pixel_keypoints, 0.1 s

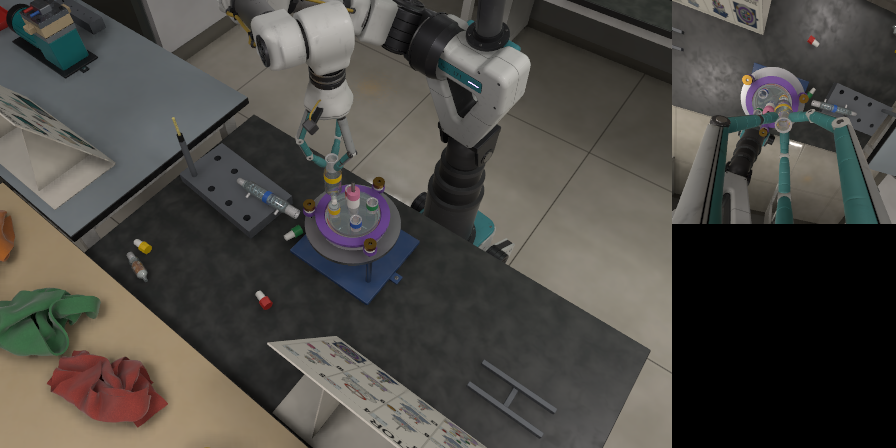R -9 -123 1039, 2 57 82, -64 -63 45, 18, tips 0 -16 198, 13 7 199, -13 9 199. Base. Camera 1130, -2 -57 -82

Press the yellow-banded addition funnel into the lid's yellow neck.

R492337499502408503487400495t500523491i471483485m530480485 B500500500
